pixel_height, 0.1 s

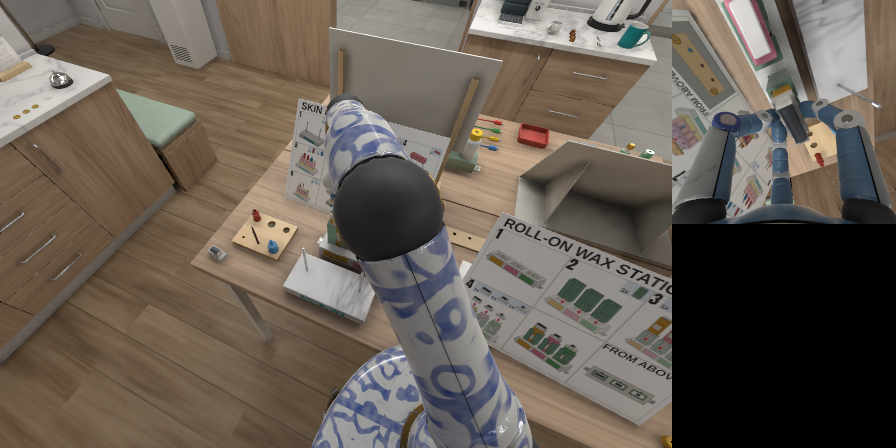R 15 572 446, -1 100 -10, -97 -3 -23, 15, tips 0 -12 142, 23 13 146, -8 -2 140. Base. Camera 732, 0 81 58, 100 0 0

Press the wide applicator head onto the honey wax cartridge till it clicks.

R341214149500499500485t500513492i469482482m517497489 B500500500
